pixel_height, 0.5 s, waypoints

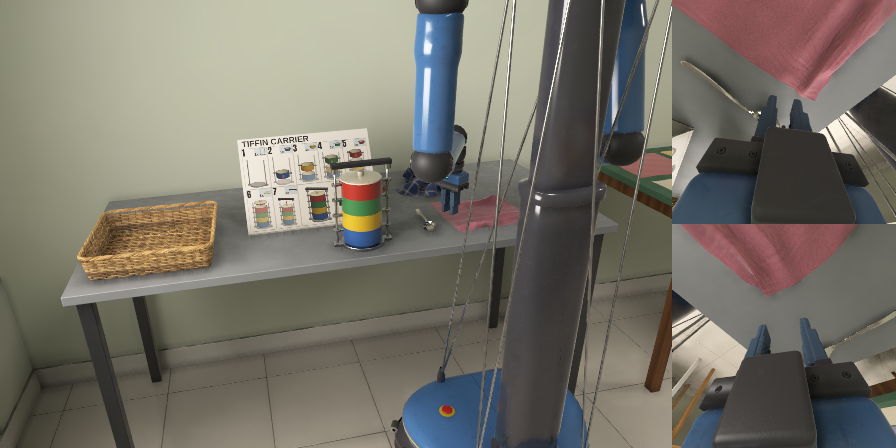R 618 660 1554, -1 100 0, 24 0 97, 44. L 322 655 1512, 0 100 0, 61 0 -79, 22. Base. Camera 715, -2 42 91, 100 4 0

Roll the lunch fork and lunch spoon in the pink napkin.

R557199049500562499500 L435206057500436500499 B500500500
